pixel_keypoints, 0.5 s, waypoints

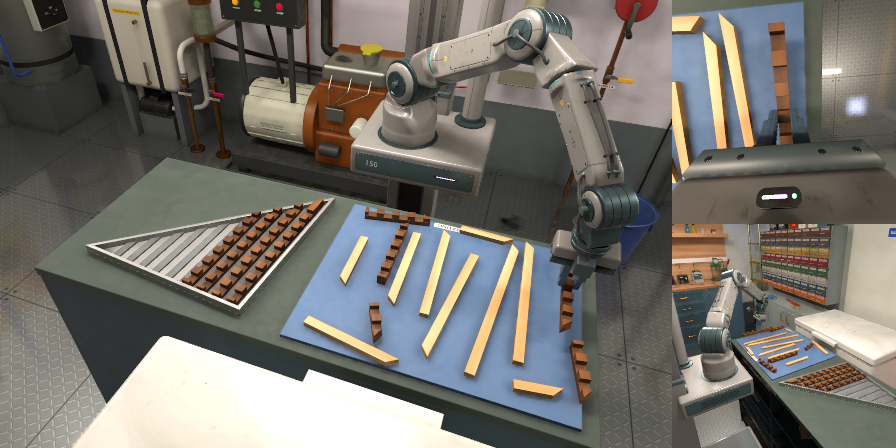R 468 114 1008, 7 64 77, 94 22 -26, 18. Base. Camera 791, 0 -77 -63

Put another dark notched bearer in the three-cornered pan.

R680503512669558508677566506 B500500500
